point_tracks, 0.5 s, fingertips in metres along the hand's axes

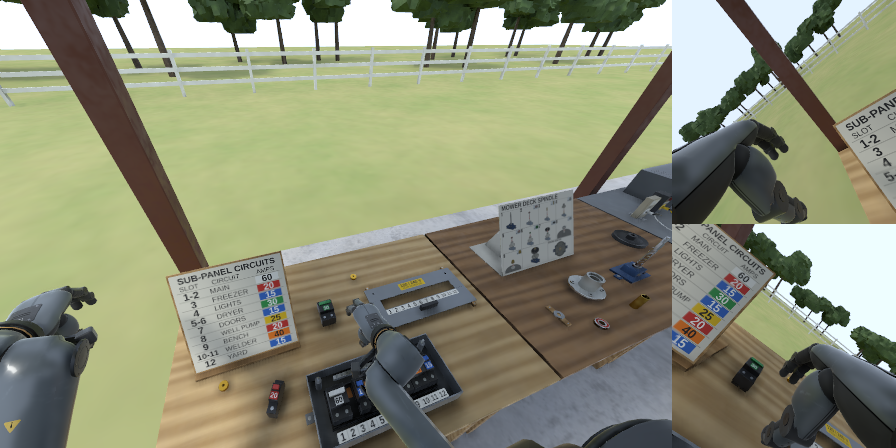R 61 292 693, -12 56 82, -29 -81 51, 68, tips 17 4 124, 27 89 125, 6 89 125, -13 40 66. L -486 189 467, -20 57 80, 50 76 -41, 69, tips 17 -4 124, 27 -89 125, 6 -89 124, -13 -40 67. Base. Camera 797, 0 -79 -61
0: (365.7, 314.8, 0.594)
1: (361.6, 341.6, 0.670)
2: (351.3, 309.8, 0.715)
3 thumb: (0.017, 0.004, 0.124)
4 index: (0.027, 0.089, 0.125)
5 middle: (0.006, 0.089, 0.125)
6 ring: (-0.013, 0.040, 0.066)
10: (34.1, 302.0, 0.371)
11: (85.0, 343.2, 0.449)
12: (81.5, 300.5, 0.485)
13 thumb: (0.017, -0.004, 0.124)
14 index: (0.027, -0.089, 0.125)
15 middle: (0.006, -0.089, 0.124)
16 ring: (-0.013, -0.040, 0.067)
base: (0.000, 0.000, 0.000)

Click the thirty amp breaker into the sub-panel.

0: (344.5, 290.1, 0.655)
1: (344.6, 321.4, 0.719)
2: (335.7, 293.9, 0.772)
10: (35.1, 301.6, 0.372)
11: (85.6, 342.8, 0.450)
12: (82.2, 300.3, 0.486)
